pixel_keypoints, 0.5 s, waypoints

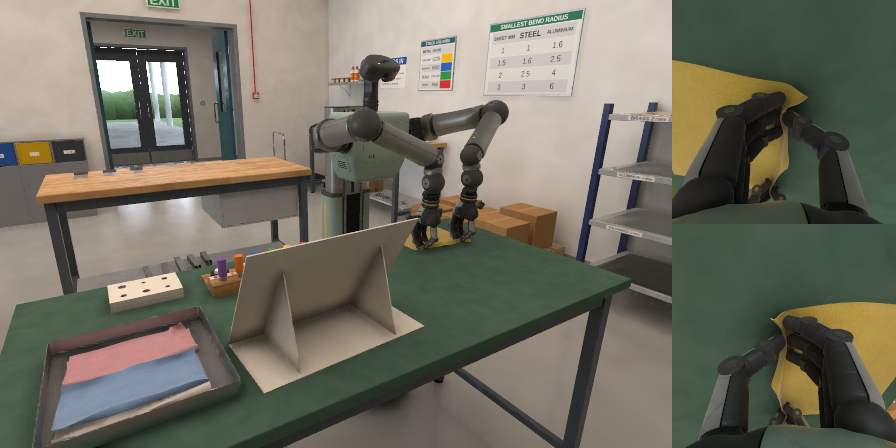R 320 75 1491, -4 92 38, -51 -35 79, 0, tips 0 -7 143, 23 8 145, 0 11 146, -23 7 145. L 475 52 1565, -4 93 38, 50 35 -79, 0, tips 0 7 143, 23 -7 145, 0 -11 146, -23 -7 145. Base. Camera 537, 0 -95 -30

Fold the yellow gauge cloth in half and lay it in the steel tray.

R591481500589529501586527496t500505498i500498500m500495499r500498500 L629472500626519499622516499t500494498i500503499m500508498r500503500 B500500500
